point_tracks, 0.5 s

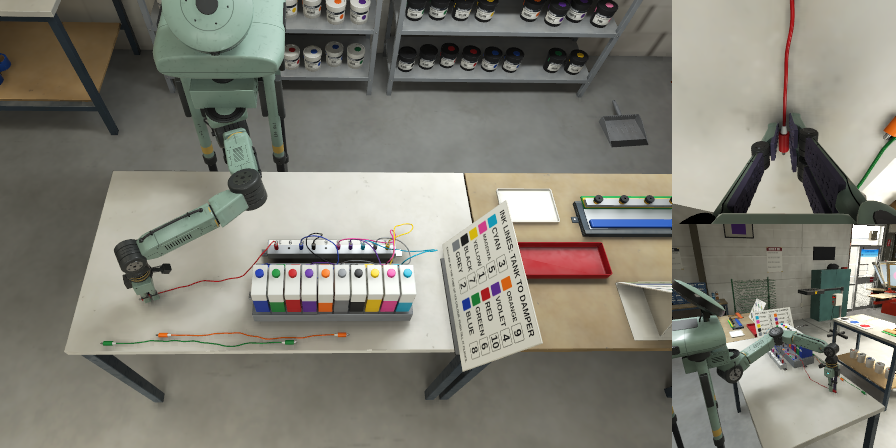R -574 216 1496, -11 53 84, 38 80 -46, 13. Base. Camera 1434, 3 -51 -86
0: (140.4, 275.9, 1.395)
1: (148.2, 288.4, 1.503)
2: (150.4, 297.5, 1.488)
base: (0.000, 0.000, 0.000)

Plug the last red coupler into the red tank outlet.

0: (135.4, 269.5, 1.358)
1: (144.3, 284.6, 1.463)
2: (145.6, 290.4, 1.454)
